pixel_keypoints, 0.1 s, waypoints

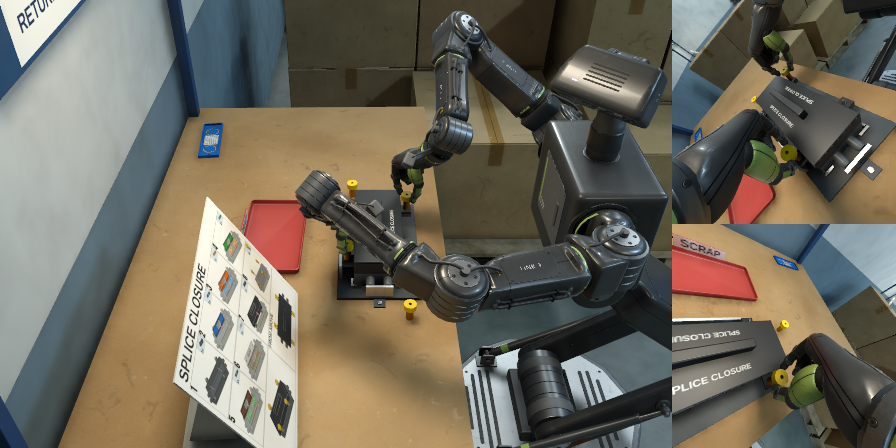R 159 -68 1513, 2 78 63, -63 -48 61, 14, tips 15 26 124, 15 67 126, 6 43 74, -10 40 66, -21 40 59. L 23 38 1387, 2 78 62, -34 59 -73, 14, tips 15 -26 124, 15 -67 126, 7 -43 74, -10 -40 66, -21 -39 60. Base. Camera 996, -2 -78 -63

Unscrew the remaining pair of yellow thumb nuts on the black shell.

R571386500573457502565450498t500506500i500497500m500500500r500500500l500500500 L509456500508532502513520498t500497500i500503500m500500500r500500500l500499499 B500501500
